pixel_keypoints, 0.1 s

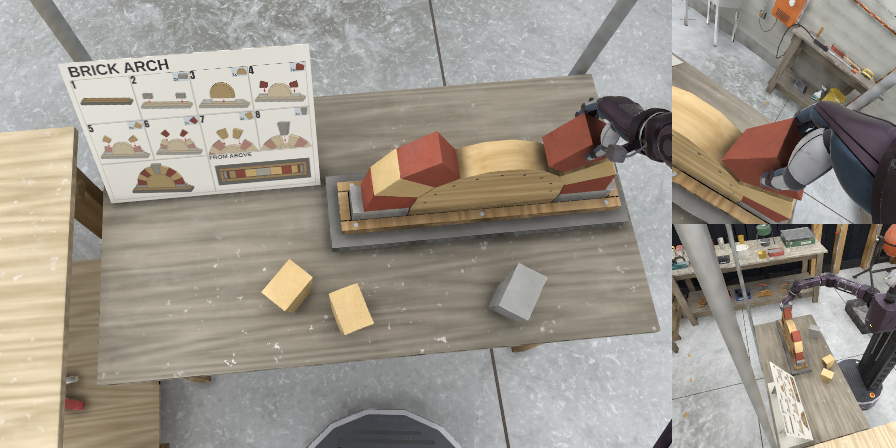R 397 -138 937, -18 32 93, -11 -95 31, 49, tips 12 7 105, 17 69 105, 3 69 105, -11 69 102, -23 72 92. Base. Camera 1873, 0 -32 -95

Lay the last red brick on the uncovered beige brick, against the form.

R793316514748396515741351510t502544486i500475494m501486497r500494499l500500500 B500500500
